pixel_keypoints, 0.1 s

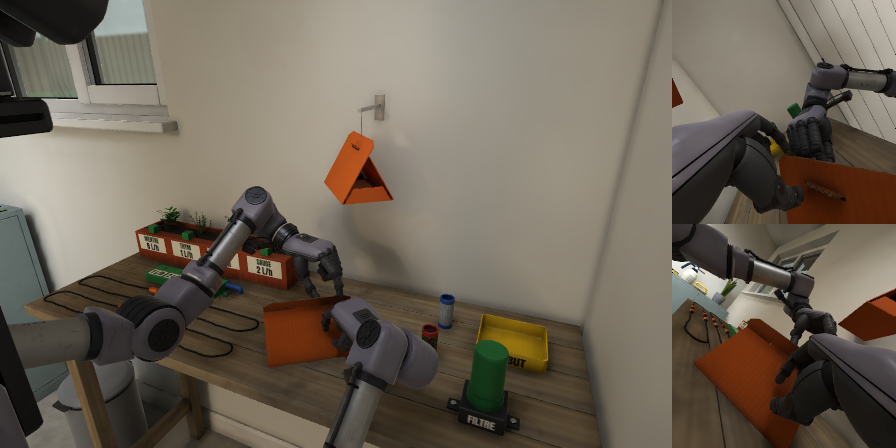R -6 221 797, -32 50 80, -40 -84 37, 8, tips 15 30 124, 22 63 126, 5 44 74, -11 40 66, -27 38 59. L -17 142 824, 38 92 5, -78 29 55, 33, tips 15 -14 124, 23 -80 126, 5 -44 74, -11 -40 66, -27 -38 59. Base. Camera 549, -2 -93 -36

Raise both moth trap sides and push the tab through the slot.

R521639476503683476494652483t500489500i501511500m500500500r500500500l500500500 L466511506478593508499585504t500504500i501496500m500500500r500500499l500500500
